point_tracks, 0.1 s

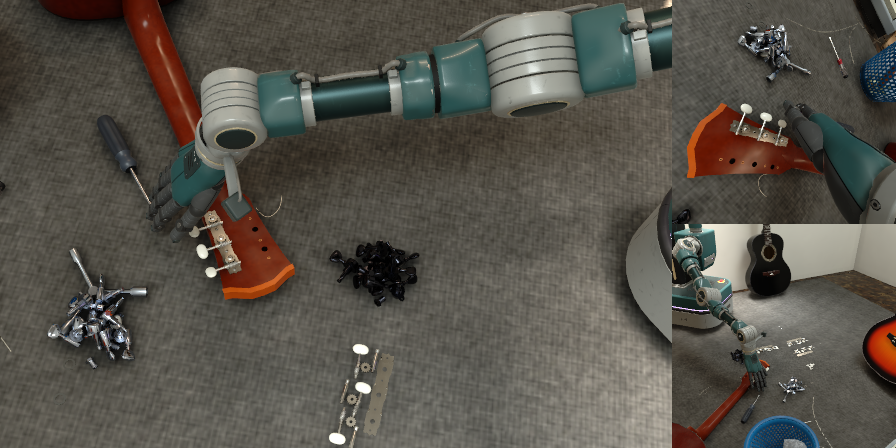R -142 -22 1071, 33 32 89, -93 24 26, 30, tips 56 104 74, 26 143 97, 4 153 102, -18 145 98, -39 122 87. Camera 1004, 8 -46 -88
0: (182.6, 172.4, 0.964)
1: (244.7, 201.7, 1.064)
2: (211.0, 211.0, 1.077)
3: (0.056, 0.104, 0.074)
4: (0.026, 0.143, 0.097)
5: (0.004, 0.153, 0.102)
6: (-0.018, 0.145, 0.098)
7: (-0.039, 0.122, 0.087)

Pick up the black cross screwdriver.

0: (179.8, 167.8, 0.964)
1: (242.5, 197.8, 1.064)
2: (208.6, 207.0, 1.077)
3: (0.056, 0.104, 0.075)
6: (-0.018, 0.144, 0.098)
7: (-0.040, 0.124, 0.084)
